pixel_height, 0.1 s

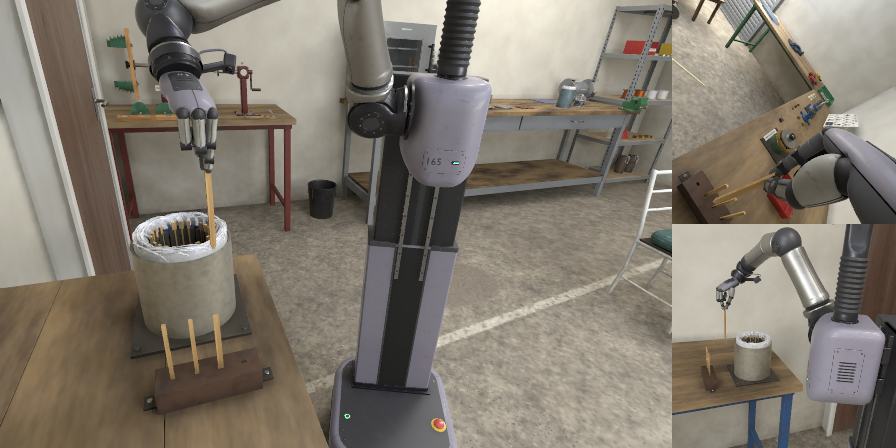R -164 157 493, 3 100 -6, 51 -7 -86, 0, tips 13 33 104, 14 45 106, 5 37 58, -8 33 51. Base. Camera 498, 2 43 90, 100 -6 0

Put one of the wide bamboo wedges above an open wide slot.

R185150342500490500500t501507497i501493498m500500500r500500501 B500500500
